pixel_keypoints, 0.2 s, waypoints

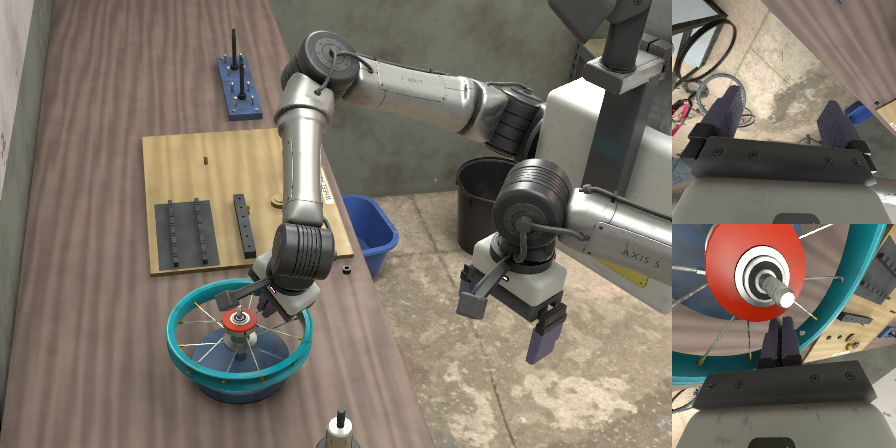R -99 123 1330, -31 49 82, -63 -75 21, 2. L 199 117 1017, -5 80 59, -64 -48 60, 94. Base. Camera 1830, 5 -80 -60

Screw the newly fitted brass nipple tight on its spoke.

R426530519439621500430614503 L684525501 B500500500
